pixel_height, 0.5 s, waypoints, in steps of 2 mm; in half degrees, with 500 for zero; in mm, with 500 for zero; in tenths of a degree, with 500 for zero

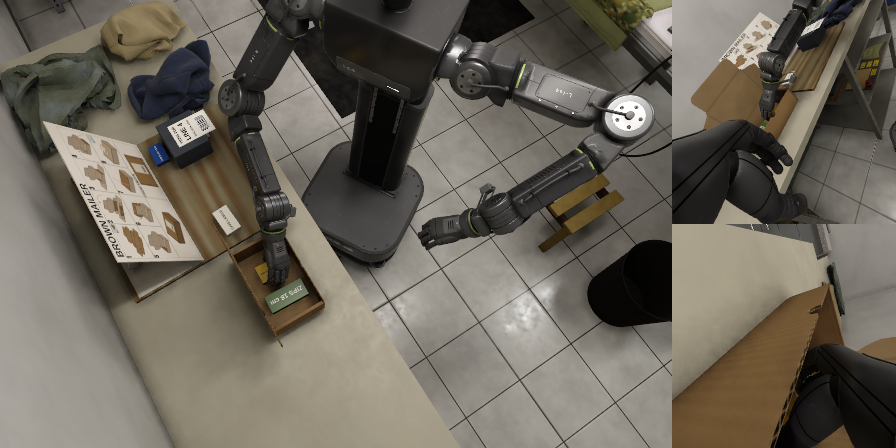R -127 1349 371, -39 89 -23, 52 0 -86, 60, tips 12 3 105, 18 75 105, 3 75 105, -11 75 102, -23 77 91. L 280 1153 406, 0 100 0, 100 0 0, 30, tips 13 -18 104, 18 -61 106, 3 -61 105, -10 -61 102, -23 -63 92. Base. Camera 2189, 3 94 35, 100 -3 0

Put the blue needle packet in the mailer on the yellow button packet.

R266253469500500499506t500497500i500503500m500503500r501504500l500503499 L435234518500500500499t500500500i500501500m500500500r500500500l500500500 B500500500
